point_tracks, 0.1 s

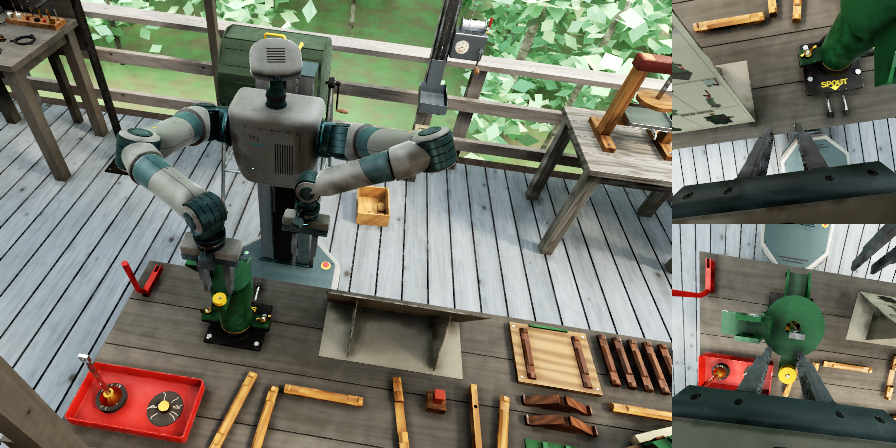R -289 155 1106, -8 69 72, 99 15 -4, 46. L -99 112 1339, -11 82 56, -99 -16 4, 40. Base. Camera 1206, 8 -69 -72
0: (212.4, 254.5, 1.020)
1: (205.3, 283.5, 1.107)
2: (231.2, 287.6, 1.105)
10: (304.8, 227.9, 1.272)
11: (292.2, 258.8, 1.341)
12: (311.9, 261.9, 1.338)
base: (0.000, 0.000, 0.000)

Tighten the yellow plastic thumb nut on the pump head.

0: (212.5, 258.7, 1.011)
1: (205.3, 287.5, 1.099)
2: (231.3, 291.6, 1.096)
10: (304.9, 227.9, 1.272)
11: (292.3, 258.8, 1.341)
12: (312.0, 262.0, 1.338)
